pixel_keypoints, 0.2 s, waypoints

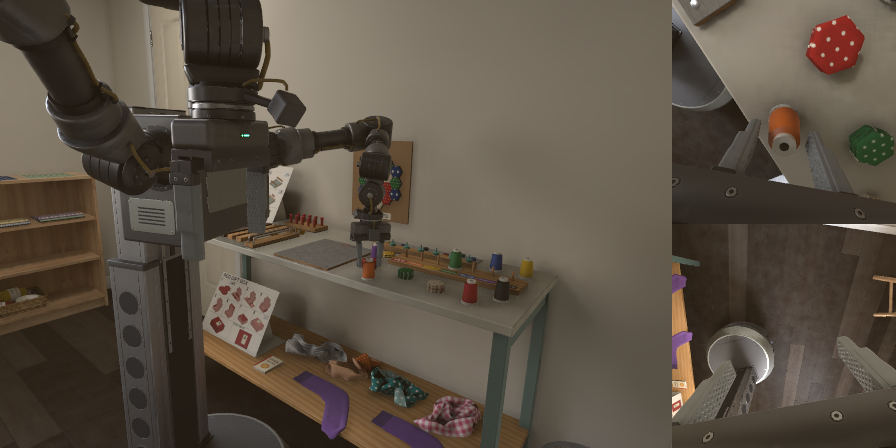R -118 11 448, -2 98 22, -33 20 -92, 110. L 99 115 1214, -2 98 22, 98 -2 19, 50. Base. Camera 1226, 2 -98 -22

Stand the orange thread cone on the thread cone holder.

R387346500 L534498500543555500521557500 B500500500
